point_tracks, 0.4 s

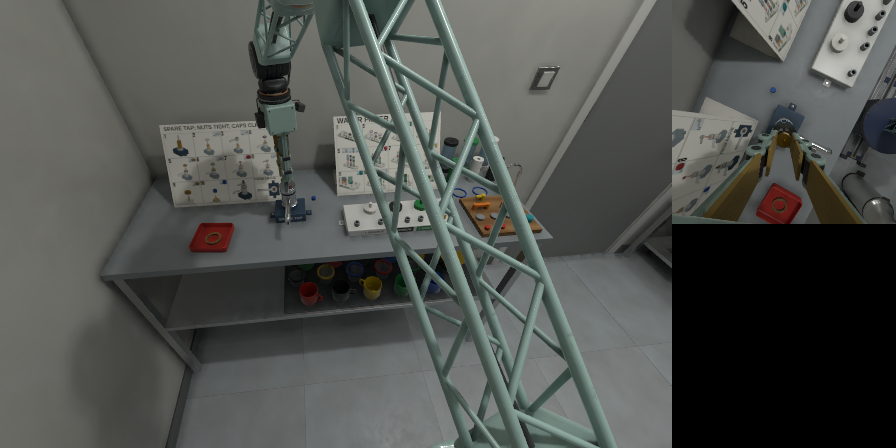R -169 -172 973, 0 72 69, 39 64 -66, 26. Camera 737, 0 -72 -69
0: (279.5, 137.8, 0.890)
1: (282.3, 167.6, 0.988)
2: (286.1, 174.8, 0.958)

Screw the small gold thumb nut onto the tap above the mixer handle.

0: (279.5, 137.8, 0.890)
1: (285.3, 169.5, 0.980)
2: (283.1, 172.8, 0.966)
